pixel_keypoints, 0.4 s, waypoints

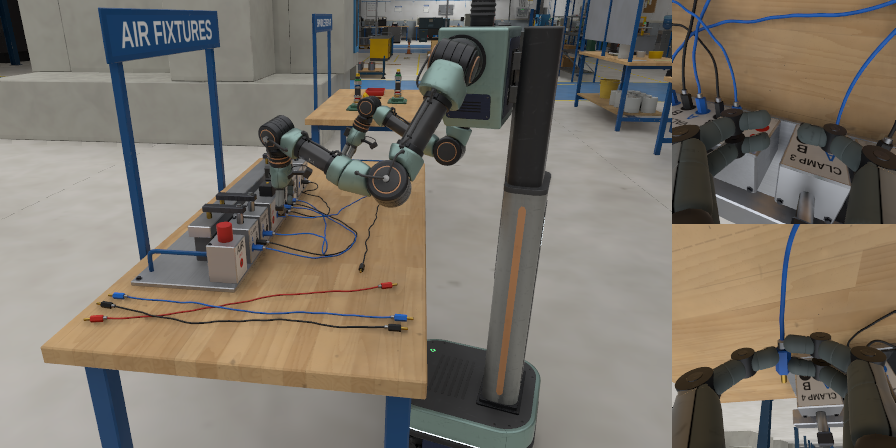R 32 -220 1942, -36 81 47, -31 37 -88, 5, tips 0 -13 129, 12 8 131, -12 10 131. L -143 -44 1456, 2 79 62, -9 62 -78, 23, tips 0 21 130, 12 -20 131, -12 -20 131. Base. Camera 584, -1 -93 -37

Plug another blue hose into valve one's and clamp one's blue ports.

R520367495508408493507410498t500523479i500484489m500477481 L443423494446486493448469497t500500500i500500500m500499500 B475586583
